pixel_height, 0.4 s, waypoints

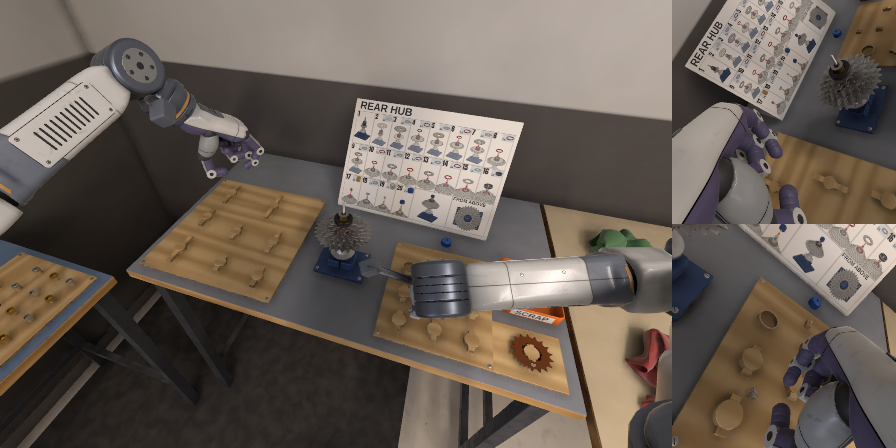R 162 535 341, 0 100 0, 39 0 92, 8, tips 17 30 106, 18 64 108, 7 43 74, -10 40 66, -21 39 60. L -190 335 497, 0 100 0, -85 0 -52, 16, tips 17 -25 106, 17 -69 108, 6 -43 74, -10 -40 66, -21 -39 60. Base. Head -17 43. Camera 592, 0 69 73, 100 0 0

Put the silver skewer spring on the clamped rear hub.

R406294057500453500501t500500501i500500500m500500500l500500500 L235172257500499499500t501500501i500501500m500500499r500500499l500500500 B500500500 E501500
